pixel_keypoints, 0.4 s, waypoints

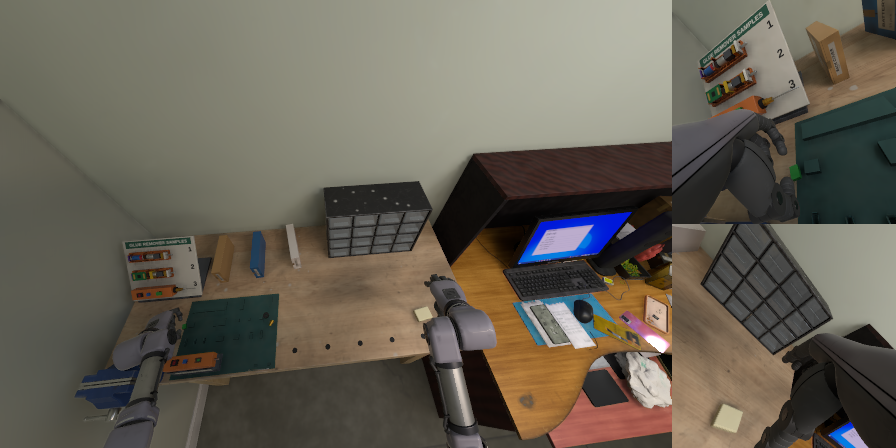R 309 240 696, 21 52 83, -7 -84 54, 96, tips 15 -12 123, 26 105 124, 5 106 125, -16 106 122, -40 102 103. L -583 382 838, 3 57 82, 45 73 -52, 16, tips 15 -25 108, 23 -68 110, 5 -43 74, -11 -40 66, -27 -38 59. Base. Camera 1804, 0 -62 -79

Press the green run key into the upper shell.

R605598501604643501592586501t500500500i500500500r500500500 L324641506346660502345643509t500500501m500500499r500499500l500500500 B500500500
